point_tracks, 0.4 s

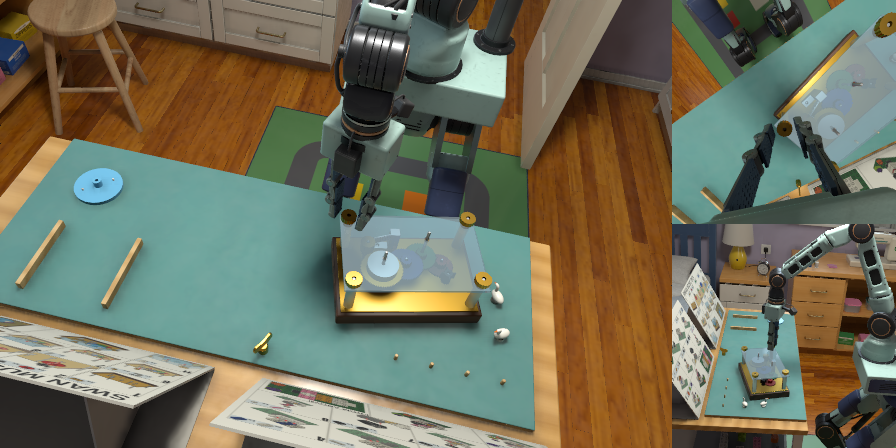R 21 -21 833, -9 61 79, 87 43 -23, 36. Base. Camera 772, 9 -61 -79
0: (358.0, 155.7, 0.738)
1: (333.2, 202.1, 0.840)
2: (364.1, 217.3, 0.827)
base: (0.000, 0.000, 0.000)

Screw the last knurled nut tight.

0: (357.5, 155.8, 0.738)
1: (342.7, 207.0, 0.835)
2: (353.8, 212.5, 0.831)
